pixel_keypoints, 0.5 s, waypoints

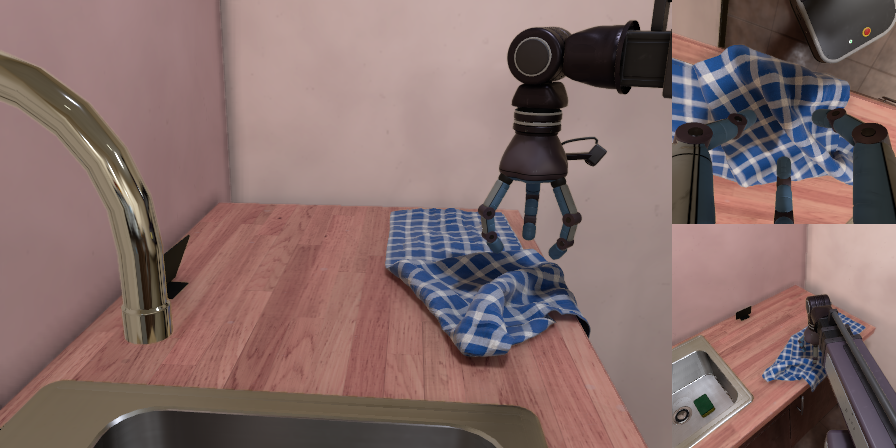R 262 23 888, 1 95 30, -33 29 -90, 69, tips 0 -42 147, 37 21 147, -37 21 147. Camera 369, -1 -95 -30

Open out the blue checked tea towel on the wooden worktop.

R693455519688561520684598517t500500500i500500500m500501500
